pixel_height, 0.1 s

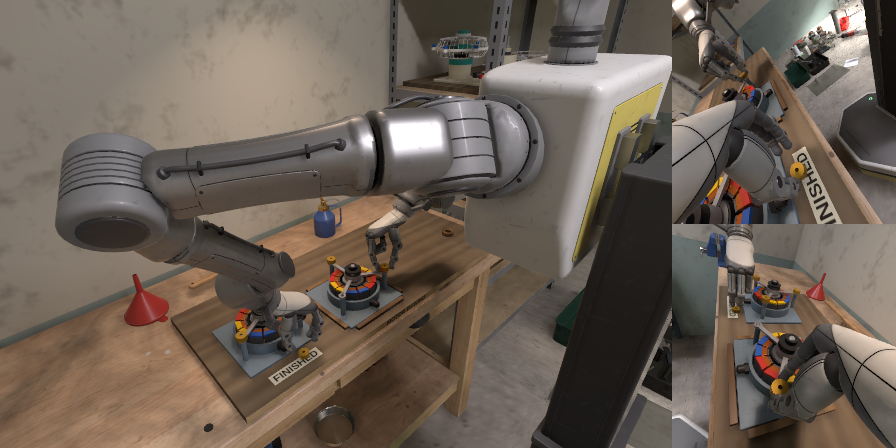R 102 604 889, 3 95 -32, -100 0 -9, 10, tips 15 31 134, 17 66 136, 7 49 68, -12 46 60. L -102 641 657, 0 100 1, -74 1 -67, 39, tips 14 -23 134, 25 -78 135, 7 -78 136, -11 -43 71. Base. Camera 709, -2 47 88, 100 4 0

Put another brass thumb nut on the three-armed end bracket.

R383264103500519500490t501517495i502484495m500500500r500500500 L301339068500500500501t500501500i500500500m500500500r500500500 B500500500
